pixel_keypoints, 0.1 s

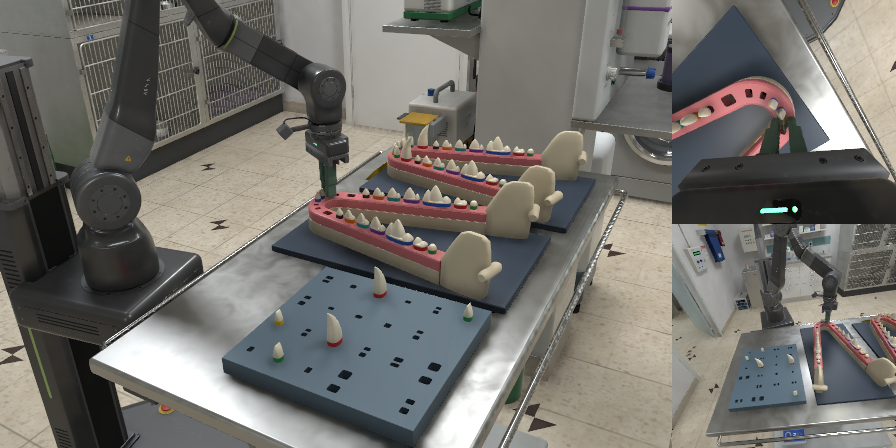R -15 -74 1376, 5 89 45, -45 -38 81, 12. Base. Camera 1494, -5 -89 -45

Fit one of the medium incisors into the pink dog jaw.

R489368500496454496487442505
